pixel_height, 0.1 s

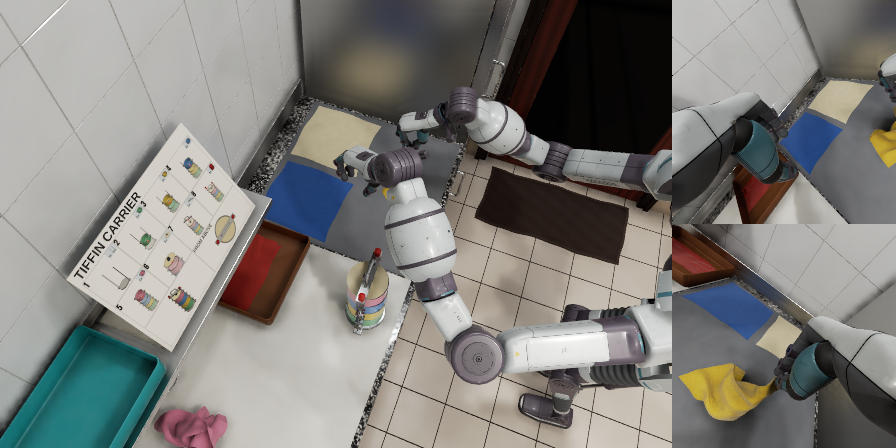R 233 1372 1112, -8 100 3, -94 -8 32, 0, tips 22 44 152, 31 58 153, 6 56 153. L 61 1181 834, -8 100 4, 66 8 -74, 50, tips 21 -23 154, 30 -93 155, 6 -93 154. Base. Camera 1519, 0 86 51, 100 0 0

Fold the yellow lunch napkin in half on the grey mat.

R408144130500505501500t503519494i498488494m501496498 L357181339500500500501t500500500i500500500m500500501 B500500500
